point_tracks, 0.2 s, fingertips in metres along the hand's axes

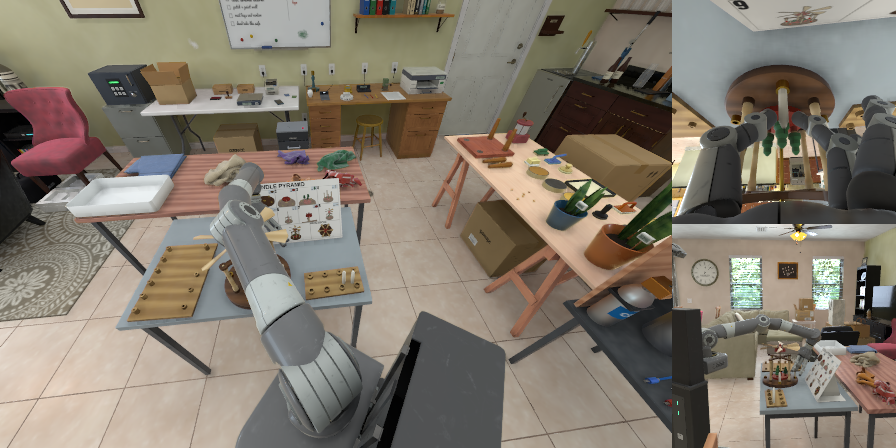R -321 79 1010, 5 96 27, 100 -5 -3, 19, tips 0 -22 175, 30 107 170, 0 21 178, -30 107 170. Base. Head -61 44. Camera 864, 0 -71 -70
0: (254.8, 214.1, 0.978)
1: (254.3, 241.9, 1.011)
2: (263.5, 241.5, 1.010)
3 thumb: (0.000, -0.022, 0.175)
4 index: (0.030, 0.107, 0.170)
5 middle: (0.000, 0.021, 0.178)
6 ring: (-0.030, 0.107, 0.170)
base: (0.000, 0.000, 0.000)
head: (-1.058, 0.774)

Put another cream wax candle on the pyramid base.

0: (254.2, 209.7, 0.969)
1: (253.5, 238.0, 1.002)
2: (263.1, 237.5, 1.001)
3 thumb: (0.000, -0.023, 0.176)
4 index: (0.030, 0.122, 0.160)
6 ring: (-0.030, 0.121, 0.160)
